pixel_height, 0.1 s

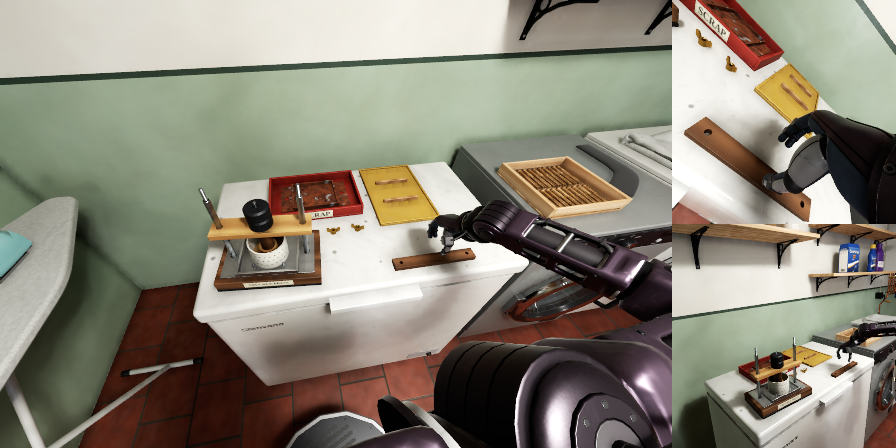R 263 500 407, 0 100 0, -16 0 99, 45, tips 13 10 105, 20 68 105, 5 68 105, -8 34 56, -18 33 50. Base. Head -30 46. Camera 571, 0 73 69, 100 0 0

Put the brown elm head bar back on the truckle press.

R440247060500499500501t500500500i500500500m500500500r500500500l500500500 B500500500
